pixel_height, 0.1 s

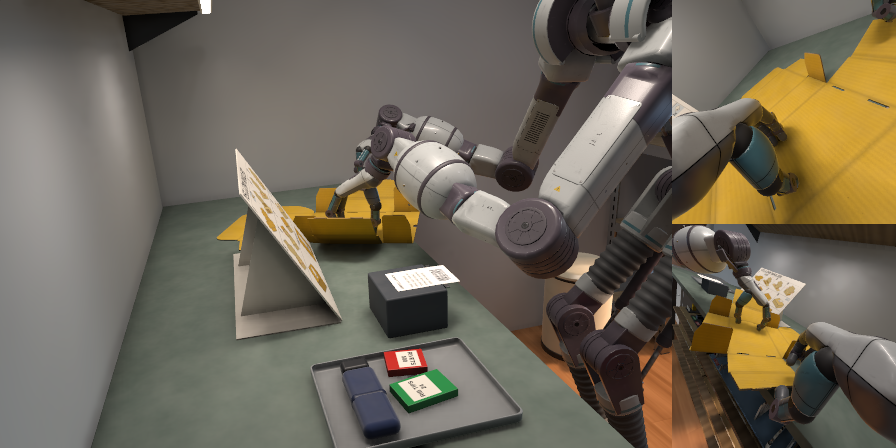R 76 428 1639, -10 92 -39, -65 -35 -67, 24, tips 26 28 134, 25 91 135, 9 55 93. L 21 466 1325, 0 100 1, 91 0 -42, 63, tips 21 -16 153, 30 -100 154, 6 -99 154. Base. Camera 489, -2 32 95, 100 8 0

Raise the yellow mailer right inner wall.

R370190026504500499501t499499500i499500500m500500500 L357230011500499500497t505499501i500500501m500501500 B500500500
